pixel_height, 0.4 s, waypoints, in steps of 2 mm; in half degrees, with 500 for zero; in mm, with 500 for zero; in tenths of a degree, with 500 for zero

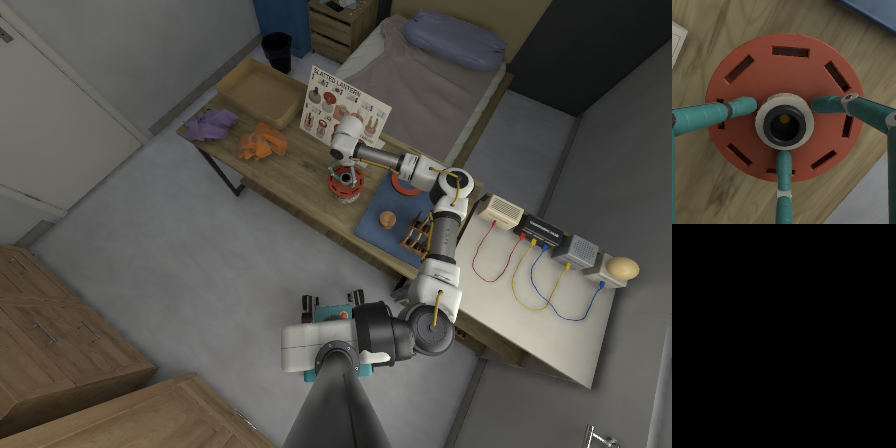R 42 945 579, 0 100 0, -56 0 -83, 60, tips 0 -36 199, 31 18 199, -32 19 199. Base. Camera 1833, 0 93 36, 100 0 0

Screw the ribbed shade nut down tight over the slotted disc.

R345177444499440500501t500500500i500500500m500500500 B500500500
